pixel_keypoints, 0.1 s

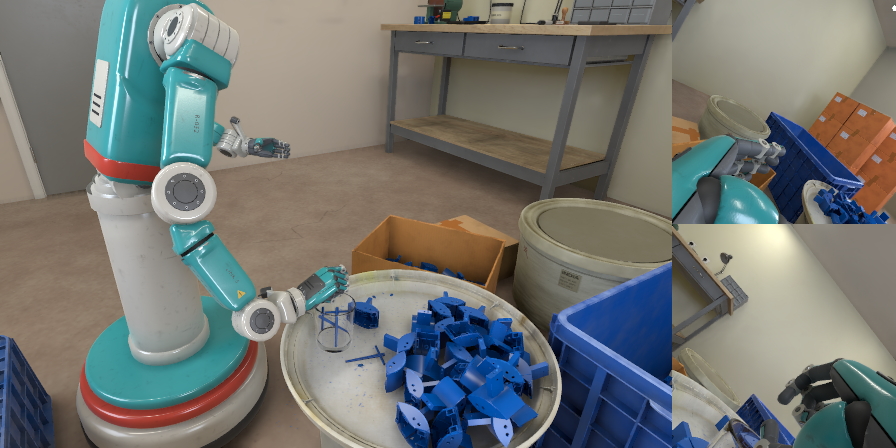R 11 108 701, 66 29 69, 50 -86 -11, 7, tips 11 19 73, 12 43 73, 4 28 49, -6 26 43, -14 26 39. L -156 -184 1012, 37 39 -85, -93 18 -32, 63, tips 10 8 81, 14 -69 82, 3 -70 83, -8 -70 80, -19 -69 68. Camera 794, 0 -90 -44

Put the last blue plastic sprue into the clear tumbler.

R454561489502598489512575487t500500500m500500500r500500500l500500500 L425371500
